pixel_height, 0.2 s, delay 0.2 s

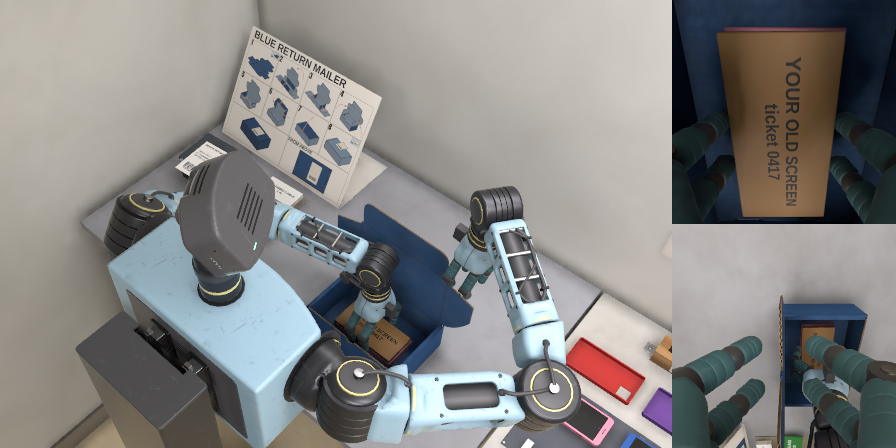R 241 1138 817, -7 99 7, -67 0 -74, 30, tips 19 -23 131, 19 23 131, -19 23 131, -19 -23 131. L 77 1379 863, 0 100 0, 68 0 73, 72, tips 19 43 131, 19 -46 131, -19 -45 131, -19 44 131. Base. Camera 1410, 0 77 64, 100 0 0

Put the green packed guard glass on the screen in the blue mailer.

R466278272500500500499t500501499i500500500m500500499r500500499 L369314078500499499524t500514500i500489500m500489500r500513500 B500500500
